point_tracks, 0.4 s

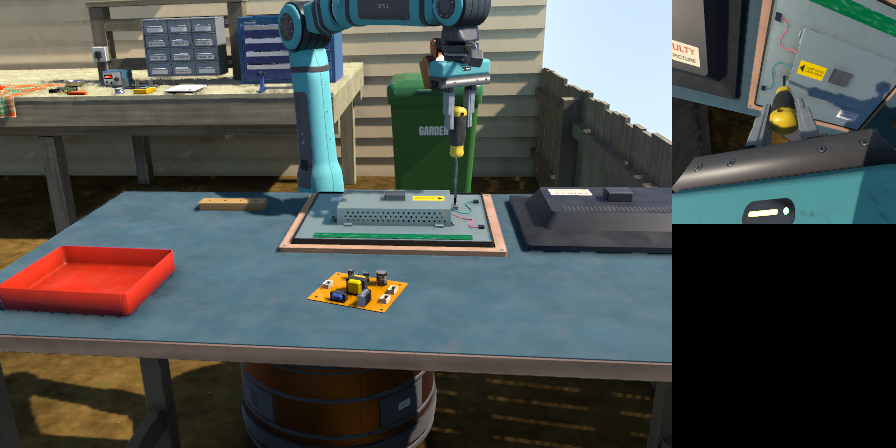R 245 -205 1280, 3 94 35, -93 16 -34, 31. Base. Camera 1296, -4 -94 -33
0: (459.2, 59.5, 1.238)
1: (468.0, 119.5, 1.289)
2: (446.2, 122.2, 1.272)
base: (0.000, 0.000, 0.000)

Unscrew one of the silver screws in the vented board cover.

0: (458.2, 56.5, 1.237)
1: (461.6, 118.2, 1.275)
2: (451.6, 117.9, 1.282)
